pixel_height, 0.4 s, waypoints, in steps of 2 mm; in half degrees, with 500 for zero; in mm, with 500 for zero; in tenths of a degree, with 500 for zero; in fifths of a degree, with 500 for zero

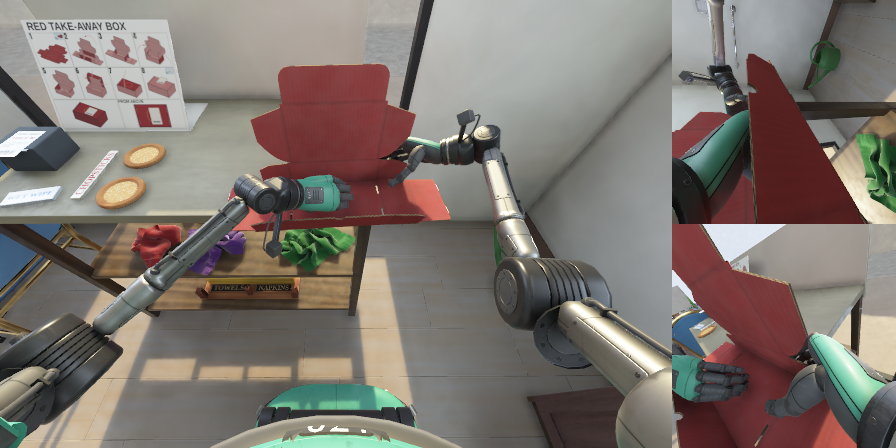R 118 402 485, -77 54 -33, -41 -3 91, 74, tips 15 2 124, 21 90 126, 4 92 125, -12 93 122, -28 94 108. L -23 453 424, 4 74 67, -100 5 1, 71, tips 10 -2 124, 17 -87 124, 4 -89 125, -12 -90 122, -27 -90 109. Base. Head 0 45. Camera 1287, 0 79 62, 100 0 0

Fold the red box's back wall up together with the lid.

R387181433534477477497t500500500i499496500m500499501r500500500l501501500 L325205409497499503497t504497501i504499501m500500500r500500500l500499499 B500501500 E503498
